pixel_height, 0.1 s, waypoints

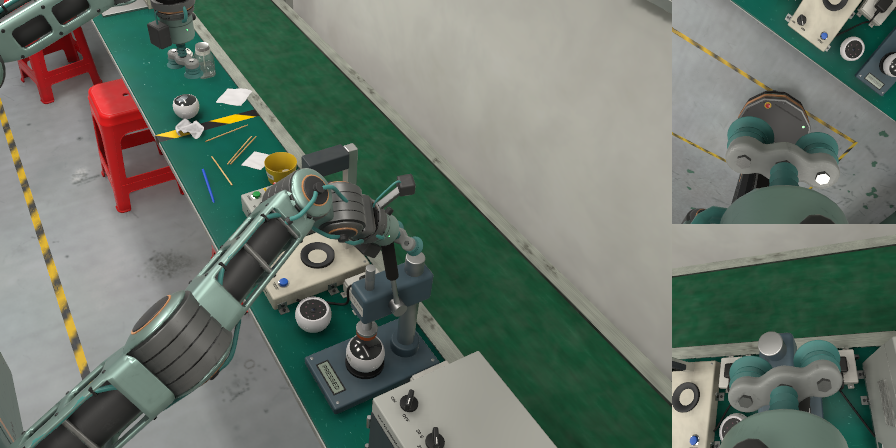R 121 797 812, 58 70 42, 59 -1 -80, 40. L -254 617 1040, 1 100 0, 73 -1 -68, 40. Camera 1192, 1 69 73, 100 -1 0

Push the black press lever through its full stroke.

R424225405511500486500 L184068575
